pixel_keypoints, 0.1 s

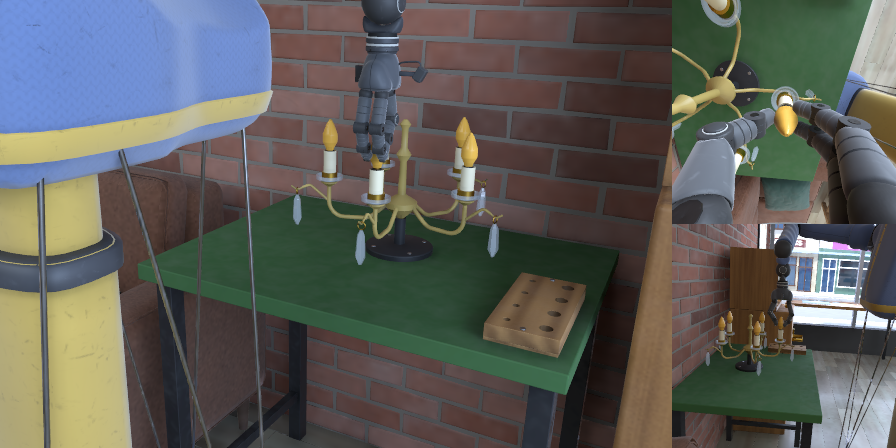R 82 -143 1272, -1 95 31, -41 27 -87, 21, tips 0 -22 177, 15 20 177, -15 22 178. Base. Camera 520, 2 -95 -32

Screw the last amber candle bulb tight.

R544290499547385491537388507t500509497i500495498m500493498 B500500500
